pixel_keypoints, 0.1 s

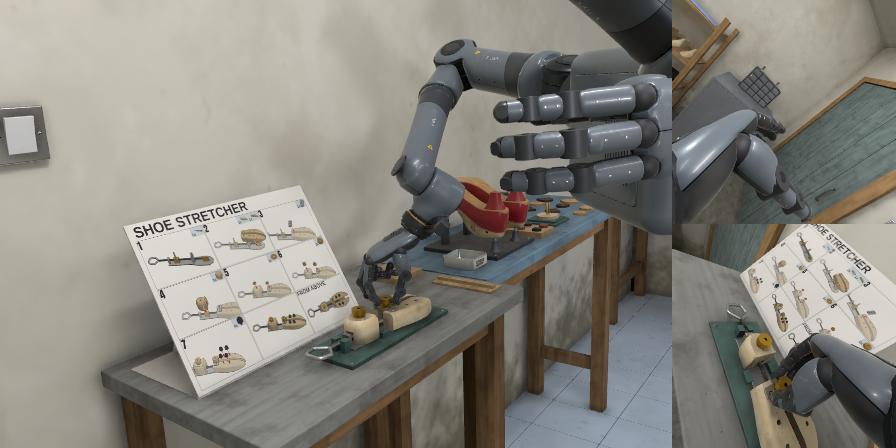R 96 138 1181, 5 97 23, -99 2 11, 21, tips 17 29 123, 25 64 124, 6 70 124, -13 40 66. L 147 -77 469, -88 1 47, 45 -23 86, 96, tips 17 13 122, 29 -106 123, 6 -107 125, -18 -107 121. Base. Camera 465, -6 -97 -22

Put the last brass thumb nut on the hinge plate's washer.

R547515502558606503539607499t501506498i499497499m500497499r500500500 L867324500704338500676359500m500500500 B500500500
